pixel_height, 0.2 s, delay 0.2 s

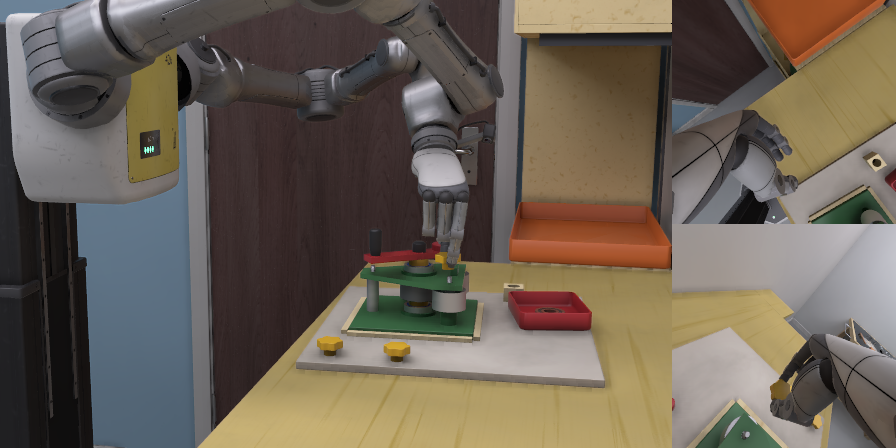R 158 272 1266, 0 100 -2, 1 -2 -100, 15, tips 15 28 134, 17 69 135, 7 48 68, -11 46 60. L 182 223 1679, -13 71 -70, -13 -71 -69, 30, tips 15 -27 135, 26 -74 136, 7 -74 135, -11 -43 71. Base. Camera 411, 0 18 98, 100 0 0

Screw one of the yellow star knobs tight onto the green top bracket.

R450246144500398499485t502518495i502483494m500500500r500500500 L435179188500500500500t500500500i500500500m500500500r500499499 B500500500
